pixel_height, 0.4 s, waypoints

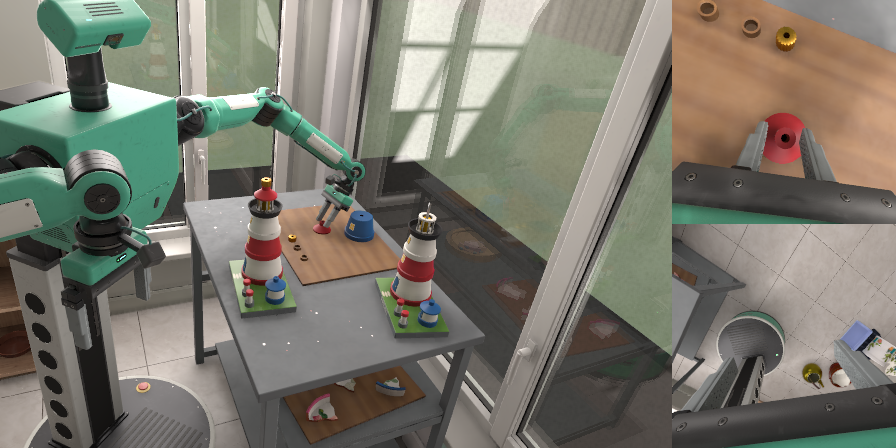R -266 518 585, 0 100 0, -37 0 -93, 110. L 52 898 1586, -42 86 -28, -57 -1 82, 37. Base. Camera 945, 5 50 87, 99 -11 0

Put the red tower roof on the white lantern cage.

R114313427 L322220047500500499479 B500500500
